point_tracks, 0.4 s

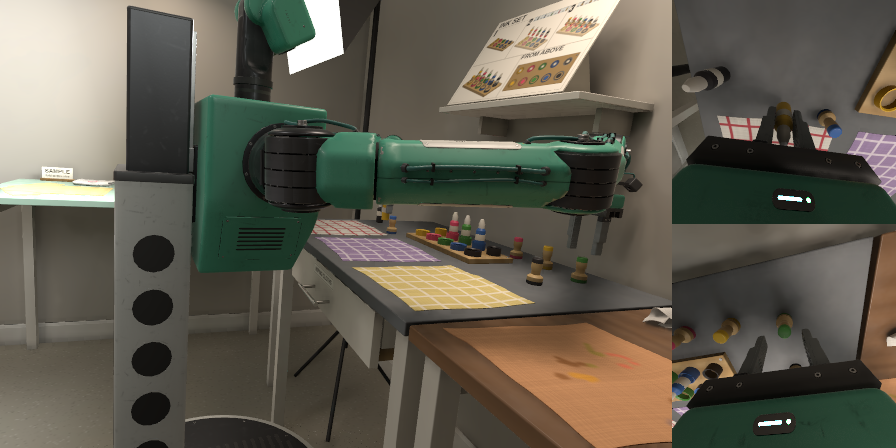R 547 49 945, -9 98 17, 32 19 -93, 52. L 171 -50 1436, -9 98 16, 32 18 -93, 24. Base. Camera 1040, 8 -98 -17
0: (593.5, 191.1, 0.925)
1: (569.5, 241.5, 0.979)
2: (597.7, 249.2, 0.912)
10: (389.8, 172.3, 1.417)
11: (388.8, 209.2, 1.415)
12: (383.2, 207.2, 1.456)
base: (0.000, 0.000, 0.000)

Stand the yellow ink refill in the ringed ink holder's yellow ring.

0: (593.8, 191.4, 0.925)
1: (569.8, 241.8, 0.978)
2: (598.0, 249.5, 0.911)
10: (408.2, 168.3, 1.381)
11: (406.9, 206.1, 1.381)
12: (400.9, 204.3, 1.420)
